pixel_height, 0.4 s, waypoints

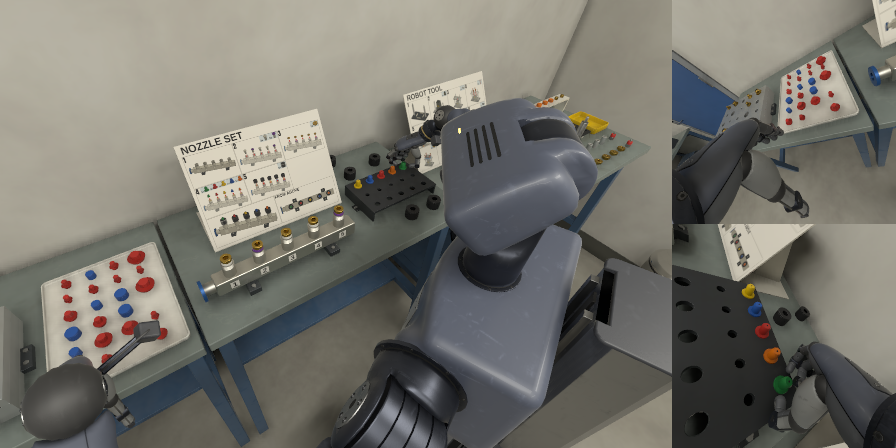R 240 721 1022, 0 100 0, -97 0 25, 22, tips 17 21 106, 17 73 108, 6 43 74, -10 40 66, -22 39 60. L -360 593 208, 0 100 0, 83 0 -56, 96, tips 15 12 123, 21 -106 124, 4 -106 125, -13 -107 122, -28 -104 102. Base. Camera 761, 1 70 71, 100 -1 0

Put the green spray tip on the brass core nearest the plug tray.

R402166040500501500492t501505500i501494500m500500500r500500500l500500500 L105397168 B500500500
